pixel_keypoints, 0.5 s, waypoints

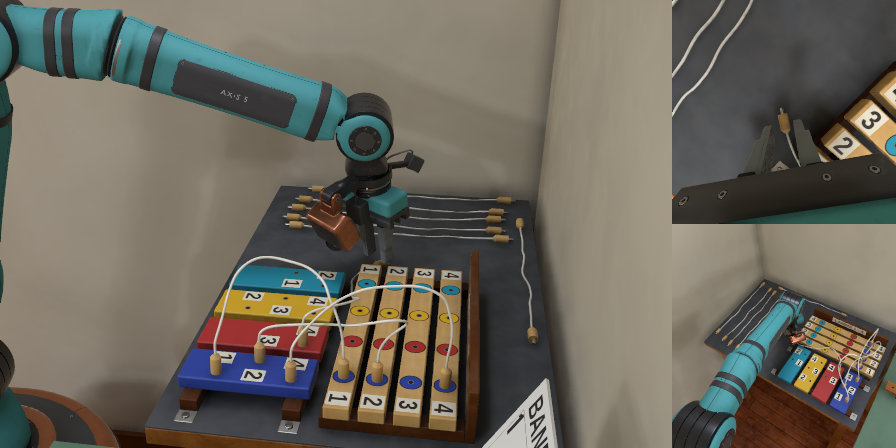R 69 43 1307, 12 83 54, 71 31 -64, 27. Base. Camera 642, 0 -90 -43

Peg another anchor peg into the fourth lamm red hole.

R535461507531546507552560508 B500500500
